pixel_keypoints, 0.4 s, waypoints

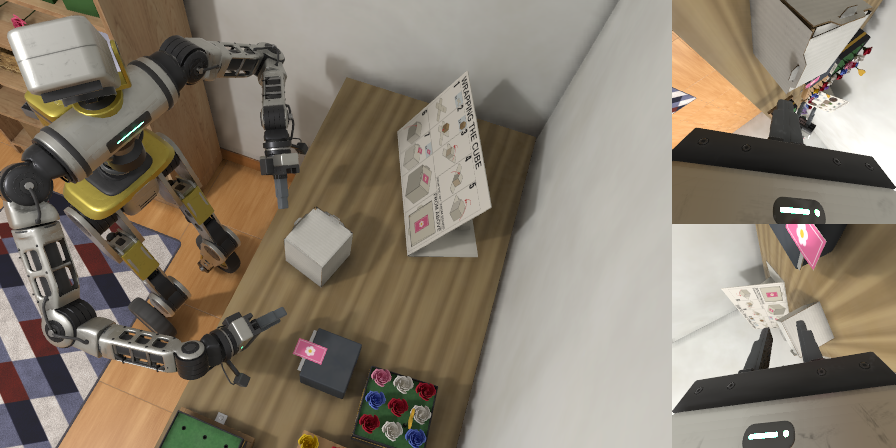R -131 206 1184, 75 -31 59, -40 49 77, 35. L -131 -49 1311, 8 99 12, 58 5 -81, 0. Base. Camera 1290, 4 -48 -88

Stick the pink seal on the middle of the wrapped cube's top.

R396698554448668530444674534 L445398496449471498445470498 B500500500
